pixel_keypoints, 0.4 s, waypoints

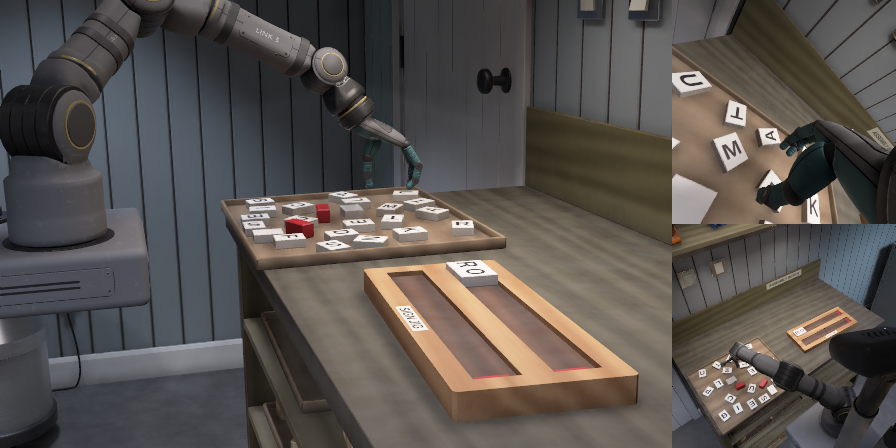R 90 -70 1590, 2 98 22, 100 -1 -5, 55, tips 13 6 104, 18 73 105, 3 73 105. Base. Camera 369, -3 -97 -23

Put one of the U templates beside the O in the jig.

R534331576514430576555430574t500500500i500500500m500500500 B502501500
